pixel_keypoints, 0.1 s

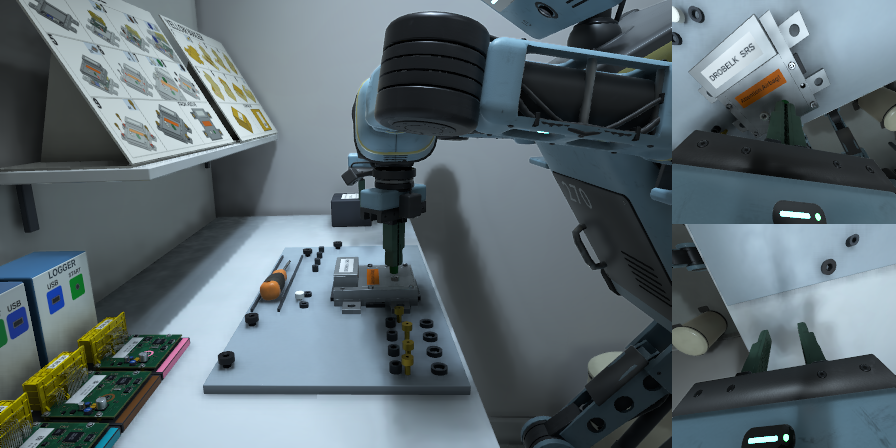R 86 -40 1087, 3 97 23, -100 1 7, 38. L 97 57 799, 2 97 24, 75 -17 64, 3. Base. Camera 308, -4 -97 -23

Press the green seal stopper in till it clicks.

R535395501548472501523474501 L556458505562559506551565503
